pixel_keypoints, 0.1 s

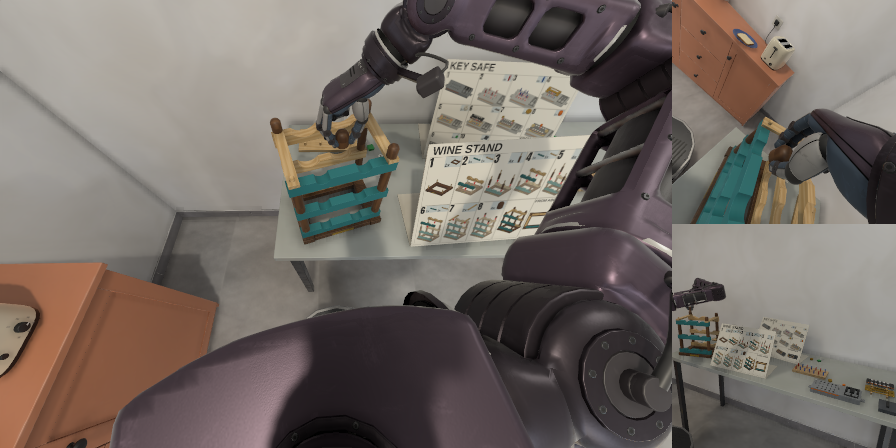R 12 -148 390, 0 46 89, -100 6 -3, 16, tips 12 25 104, 19 52 105, 5 54 105, -8 36 47, -18 35 43. Base. Camera 641, 0 -45 -89

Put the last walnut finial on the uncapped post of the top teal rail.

R508260497512372498500373499t500512497i499494498m500493497r500499500l500500500 B494533543
